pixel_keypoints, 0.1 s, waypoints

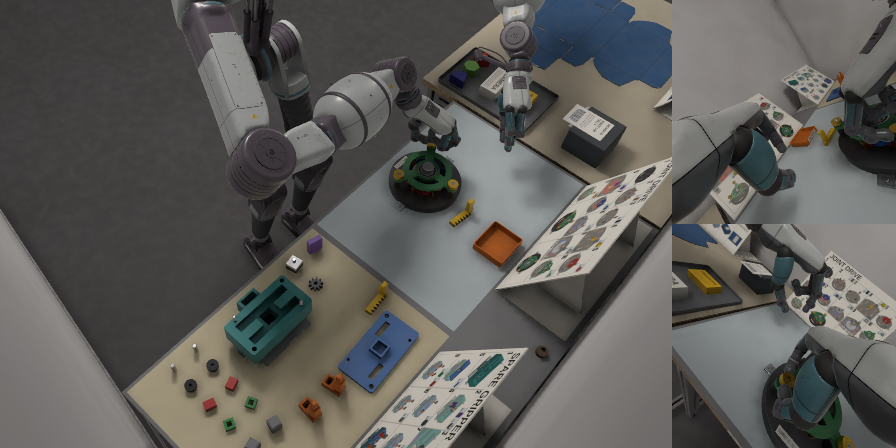R 249 -202 1751, -1 56 83, 92 33 -21, 9, tips 24 38 133, 26 79 134, 9 55 79. L 431 -212 1698, -4 88 47, 0 -47 88, 18, tips 22 -31 153, 23 -85 155, 9 -54 92. Base. Camera 2249, 3 -56 -83

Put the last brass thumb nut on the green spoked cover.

R600336501590382501597386502t500504498i501496498m500500500 L676305499667371498670377502t500500500i499499500m500500500 B500500500
